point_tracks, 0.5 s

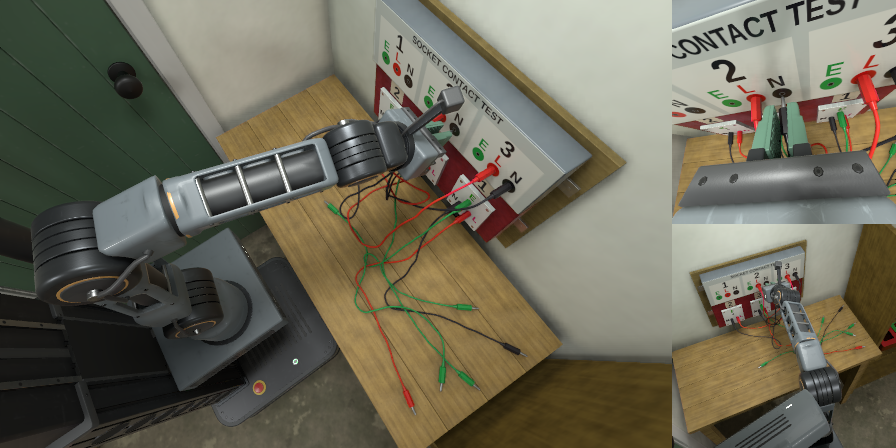R 165 -144 544, 75 -28 60, 53 80 -29, 12. Base. Camera 1541, -7 -36 -93
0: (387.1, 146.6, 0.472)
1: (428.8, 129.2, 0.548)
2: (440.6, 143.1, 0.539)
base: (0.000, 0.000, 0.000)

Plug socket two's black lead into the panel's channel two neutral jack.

0: (394.1, 141.7, 0.473)
1: (437.0, 127.4, 0.548)
2: (444.5, 136.1, 0.542)
